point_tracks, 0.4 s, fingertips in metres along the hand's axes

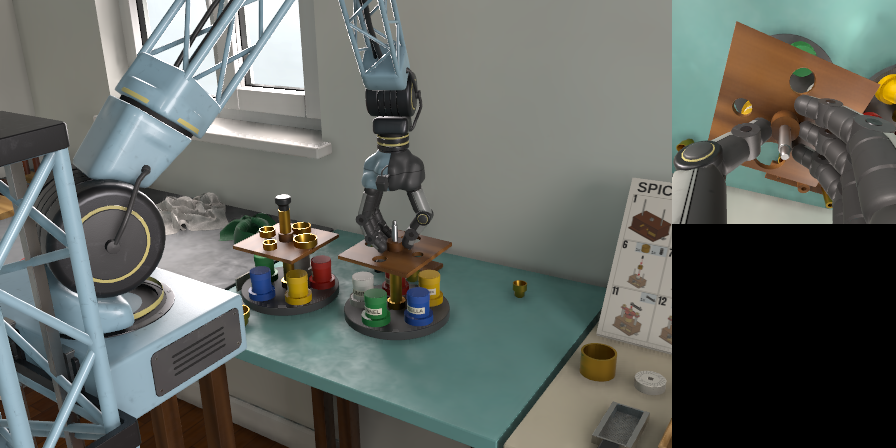R 115 24 1426, 5 93 36, -94 -8 34, 26, tips 0 -25 176, 30 19 178, 0 25 179, -30 21 178. Camera 713, -5 -93 -36
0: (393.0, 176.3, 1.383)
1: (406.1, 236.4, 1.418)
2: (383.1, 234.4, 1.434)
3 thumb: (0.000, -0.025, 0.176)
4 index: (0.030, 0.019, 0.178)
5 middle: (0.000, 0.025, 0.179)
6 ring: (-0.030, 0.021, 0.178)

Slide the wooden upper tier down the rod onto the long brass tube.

0: (392.9, 185.1, 1.389)
1: (402.3, 244.4, 1.427)
2: (386.8, 243.0, 1.438)
3 thumb: (0.000, -0.021, 0.175)
5 middle: (0.000, 0.020, 0.178)
